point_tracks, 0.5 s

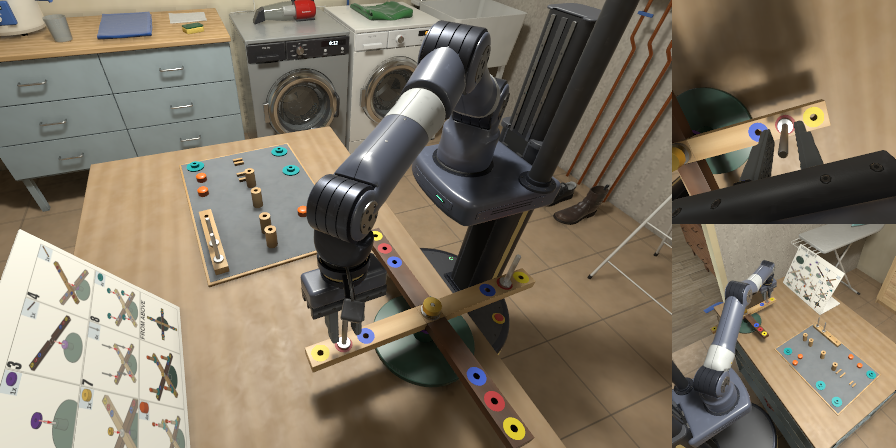R 14 162 576, 3 81 59, -92 25 -30, 27. Base. Camera 636, 2 -74 -67
0: (342.8, 271.0, 0.506)
1: (357.7, 323.3, 0.583)
2: (329.7, 333.5, 0.569)
base: (0.000, 0.000, 0.000)

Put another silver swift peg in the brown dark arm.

0: (323.9, 217.1, 0.475)
1: (341.6, 282.5, 0.549)
2: (309.9, 287.7, 0.541)
